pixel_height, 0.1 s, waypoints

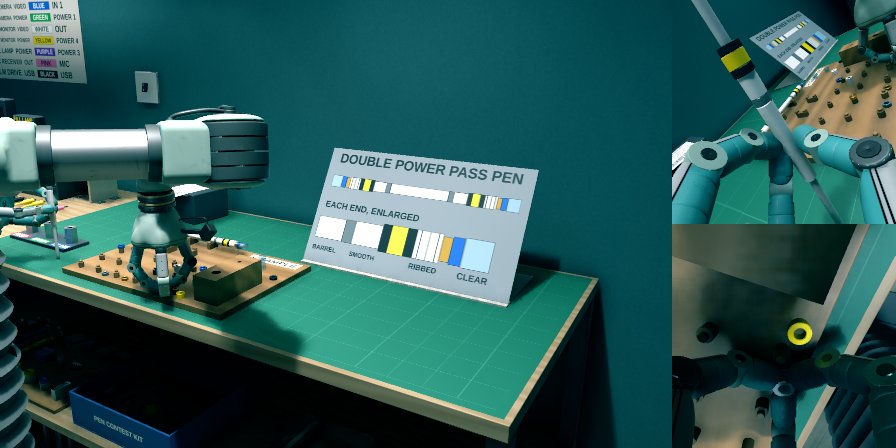R -295 431 1016, 0 100 1, -70 1 -72, 9, tips 0 -12 131, 11 6 131, -11 6 131. L -569 336 1222, 100 1 2, 2 -1 -100, 5, tips 0 16 147, 6 -5 144, -5 -6 143. Base. Camera 446, 0 29 96, 100 0 0

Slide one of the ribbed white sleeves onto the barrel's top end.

R161272049500501500491t500505497i493496494m507496495 L050208106501500501495t502478487i487512490m509513492 B500500500
